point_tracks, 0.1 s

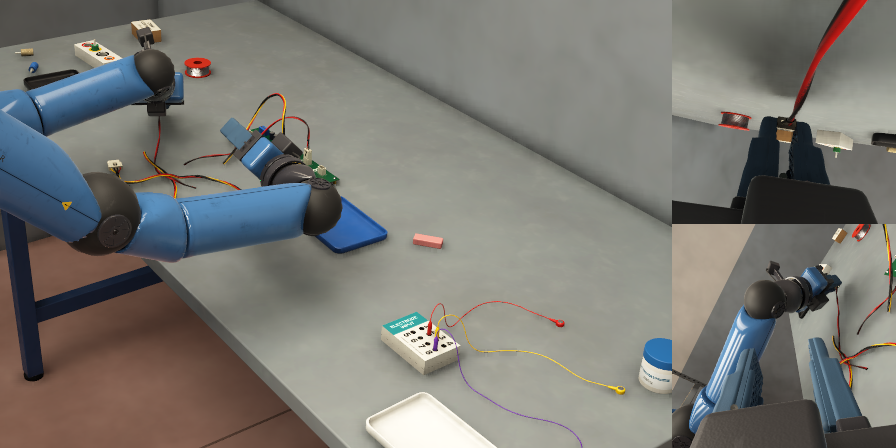R -144 -131 1595, -52 -48 71, 53 47 71, 38. L -327 -229 1962, -11 9 99, -99 2 -11, 12. Camera 859, 4 -86 -51
0: (277.6, 172.0, 1.510)
1: (228.1, 126.0, 1.574)
2: (250.8, 146.3, 1.615)
10: (154.6, 85.1, 1.843)
11: (149.7, 99.3, 1.960)
12: (167.4, 99.2, 1.964)

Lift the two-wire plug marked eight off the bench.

0: (277.4, 171.9, 1.510)
1: (228.0, 126.0, 1.575)
2: (250.7, 146.3, 1.615)
10: (147.8, 63.0, 1.860)
11: (146.5, 78.7, 1.978)
12: (157.3, 78.6, 1.980)
